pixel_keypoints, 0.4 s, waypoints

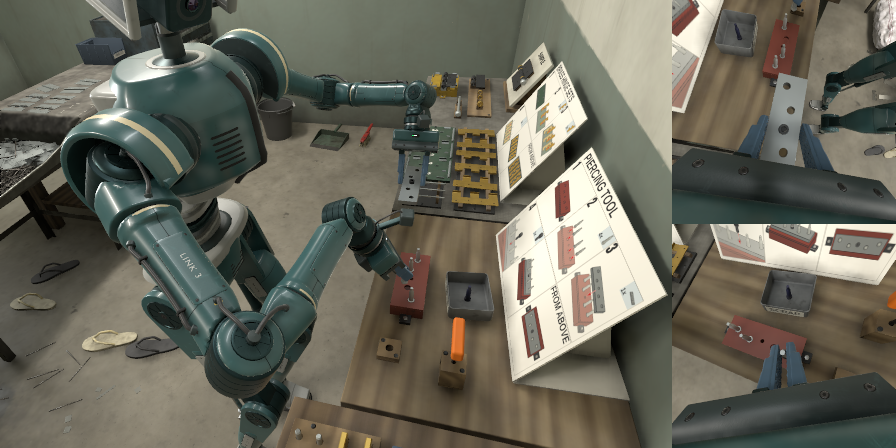R 138 97 861, 60 52 61, 28 58 -77, 9. L 189 -109 1062, -9 99 8, -96 -11 24, 44. Base. Camera 1548, -6 -78 -62

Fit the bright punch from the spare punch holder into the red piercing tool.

R539527556568564547572573555 L578360500564432497584434501 B500500500
